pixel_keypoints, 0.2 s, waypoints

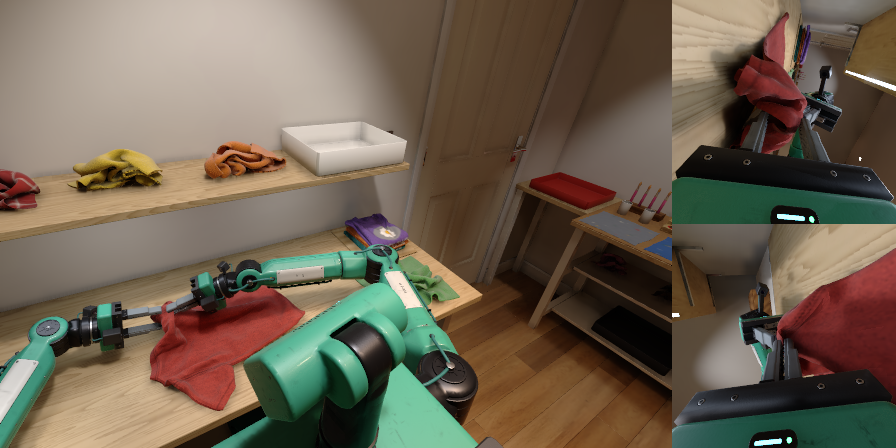R -422 220 870, -91 39 -15, 19 70 69, 3. L -461 243 864, 84 -5 53, 21 -88 -42, 42. Base. Camera 757, 7 -86 -51

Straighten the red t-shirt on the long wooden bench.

R381596500334620497341629503 L264655498321627501321651496 B500500500
